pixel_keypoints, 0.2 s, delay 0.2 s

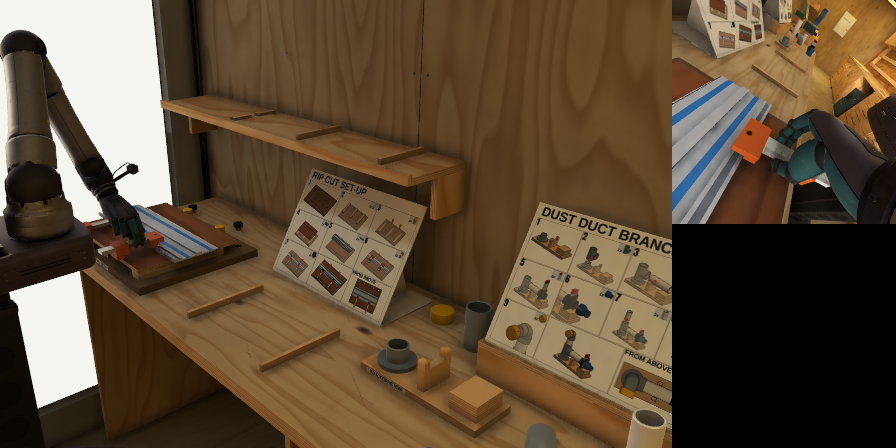R -545 46 1822, 17 92 36, 66 17 -73, 21, tips 16 28 124, 24 63 125, 6 63 125, -10 43 56, -22 42 51. Base. Camera 811, -1 -93 -37

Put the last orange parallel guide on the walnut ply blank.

R288467502298527498301530504t503531488i498483494m499485494r500500500l500500500
